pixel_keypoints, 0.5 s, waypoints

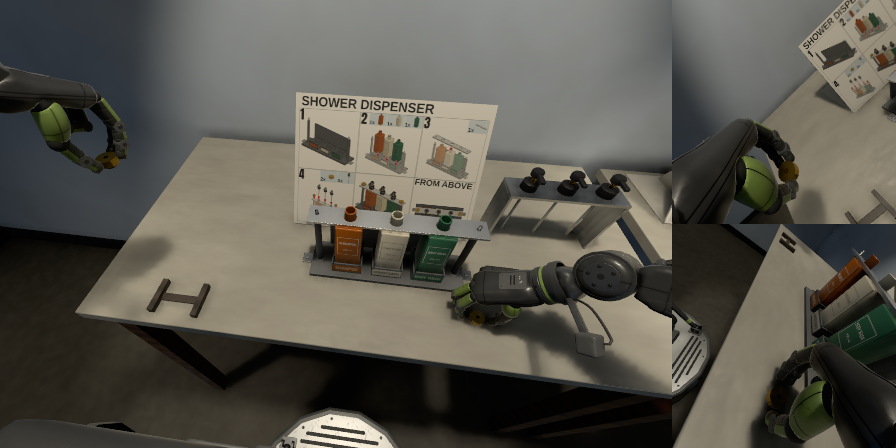R 274 177 572, 1 65 76, -93 -28 25, 40, tips 15 19 124, 24 74 126, 6 74 125, -10 40 66, -21 39 60. L -330 -96 420, 0 64 77, -29 73 -61, 19, tips 14 -29 124, 24 -63 125, 7 -64 125, -10 -43 56, -22 -42 51. Base. Head 7 50. Camera 570, 0 -64 -77

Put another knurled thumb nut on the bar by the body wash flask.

R664591504656644502621627504t500500500i500500500m500500500r500500499l501500500 L204267498263406510276391488t501483495i499509497m500509497r500501501l500500500 B500500500
